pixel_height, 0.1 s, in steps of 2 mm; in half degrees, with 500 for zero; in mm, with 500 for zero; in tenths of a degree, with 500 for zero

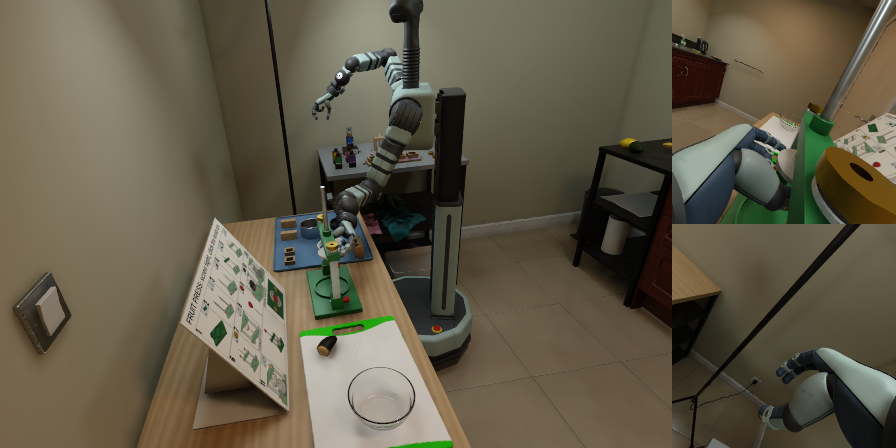R -94 376 1893, -7 99 -9, -100 -7 -1, 40, tips 12 13 104, 20 66 105, 6 66 105, -8 34 55. L -51 550 933, -67 30 -68, -71 1 71, 39, tips 12 -5 104, 12 -74 105, 5 -38 52, -9 -36 47. Base. Camera 1529, -3 45 89, 100 7 0

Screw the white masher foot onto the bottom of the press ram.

R321116577500500500499t500500500i500500500m500501500r500500500 L332250489506522492505t500504500i500496500m500500501r500500501 B500500500
